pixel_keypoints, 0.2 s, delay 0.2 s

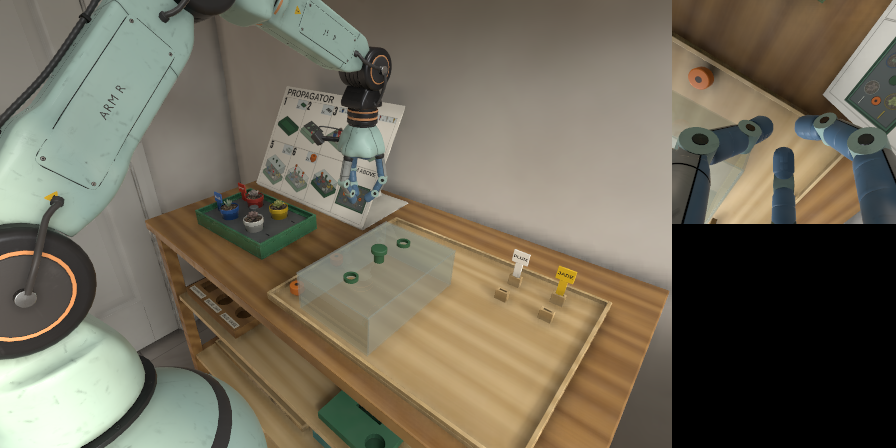R 48 -63 830, -2 88 47, 68 -33 65, 21, tips 0 -19 147, 17 9 146, -16 9 147. Base. Camera 474, -3 -87 -49

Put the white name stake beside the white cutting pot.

R571382437560474442572464443t500500500i500500500m499500500 B500500500
